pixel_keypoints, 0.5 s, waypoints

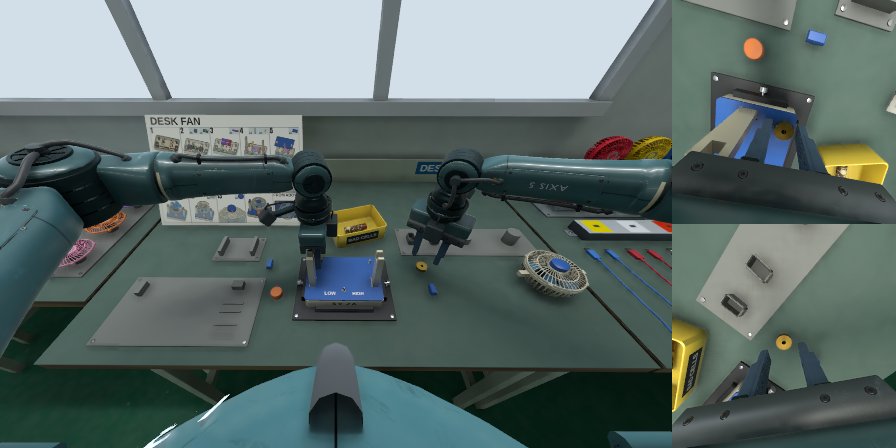R 206 68 508, 0 75 66, 81 38 -44, 39. L -42 73 503, 0 74 67, 0 -67 74, 33. Base. Head 0 42. Camera 447, 0 -74 -67

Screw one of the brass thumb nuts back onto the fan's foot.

R605482500 L477486500486541480474554521 B500500500 E500500
